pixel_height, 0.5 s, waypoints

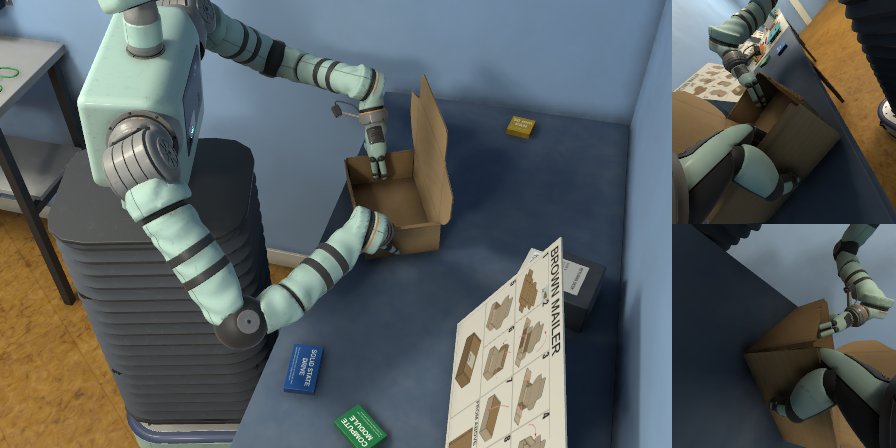R 70 1152 1090, 47 88 6, -12 -1 99, 4, tips 11 29 104, 18 46 104, 3 47 104. L 45 1147 1319, 11 99 2, -15 0 99, 8, tips 13 -28 103, 19 -49 104, 3 -50 103. Base. Camera 1173, -3 70 71, 100 4 0

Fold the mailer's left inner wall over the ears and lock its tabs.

R394247017501499499496t502518493i499493497m500496498 L378172025500500500492t501478491i498514494m501507496 B500500500
